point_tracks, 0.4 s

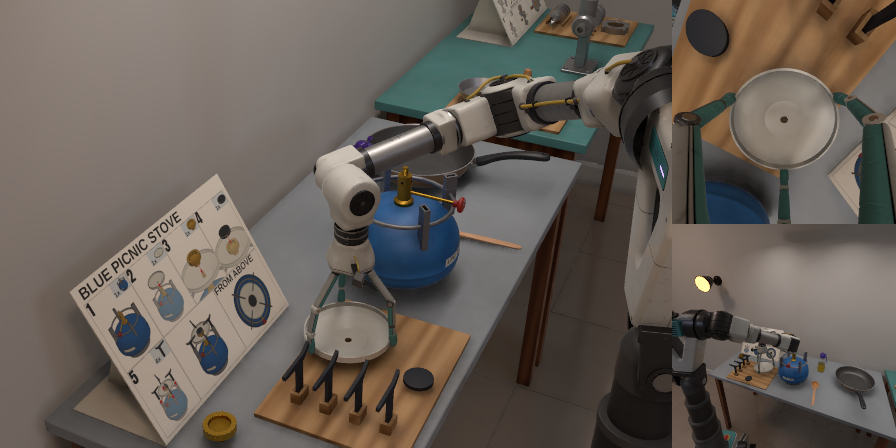R 24 194 1651, -1 85 53, -93 -21 30, 159, tips 0 -85 200, 75 43 201, -74 43 200. Base. Camera 1089, 1 -85 -53
0: (349.1, 275.2, 1.587)
1: (393.7, 339.8, 1.624)
2: (303.4, 316.5, 1.678)
3: (0.000, -0.085, 0.200)
4: (0.075, 0.043, 0.201)
5: (-0.074, 0.043, 0.200)
base: (0.000, 0.000, 0.000)

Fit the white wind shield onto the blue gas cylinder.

0: (353.2, 229.4, 1.551)
1: (394.1, 296.5, 1.588)
2: (310.5, 274.3, 1.642)
3: (0.000, -0.058, 0.204)
4: (0.038, 0.023, 0.205)
5: (-0.038, 0.022, 0.205)
